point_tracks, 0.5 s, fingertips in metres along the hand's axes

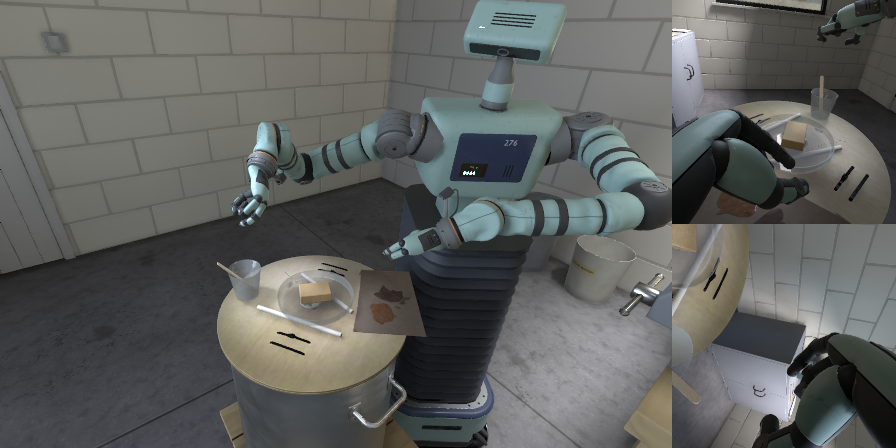R -203 -7 709, -67 75 -1, 47 42 -78, 29, tips 13 11 91, 13 68 92, 5 37 62. L 121 57 768, -54 28 80, 73 -31 60, 6, tips 13 -26 105, 13 -52 105, 6 -37 62. Camera 1387, 2 -87 -48
0: (274.4, 175.4, 0.710)
1: (232.1, 214.7, 0.728)
2: (238.1, 224.4, 0.690)
3 thumb: (0.013, 0.011, 0.091)
4 index: (0.013, 0.068, 0.092)
5 middle: (0.005, 0.037, 0.062)
10: (431.0, 235.3, 0.673)
11: (393.6, 246.9, 0.776)
12: (386.0, 251.1, 0.761)
13 thumb: (0.013, -0.026, 0.105)
14 index: (0.013, -0.052, 0.105)
15 middle: (0.006, -0.037, 0.062)

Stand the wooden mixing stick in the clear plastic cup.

done
